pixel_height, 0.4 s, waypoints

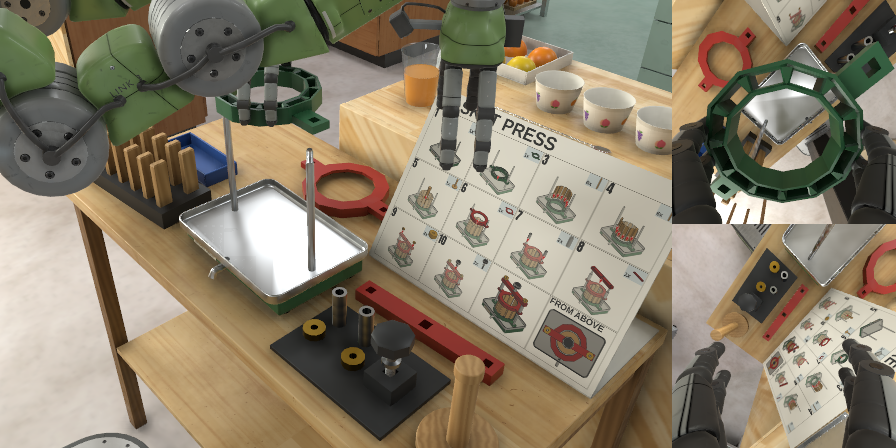R 150 383 736, 0 100 1, 9 -1 100, 126, tips 18 -74 147, 18 74 147, -18 74 147, -18 -74 147. L -99 437 940, 1 100 0, -7 1 -100, 126, tips 19 81 141, 18 -81 141, -18 -80 141, -18 80 141. Base. Camera 728, 0 58 81, 100 -1 0

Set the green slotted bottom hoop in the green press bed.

R460126344500500500500m500500500 L260106278499500501500t498466508i502553508m502550508r502447508 B500500500
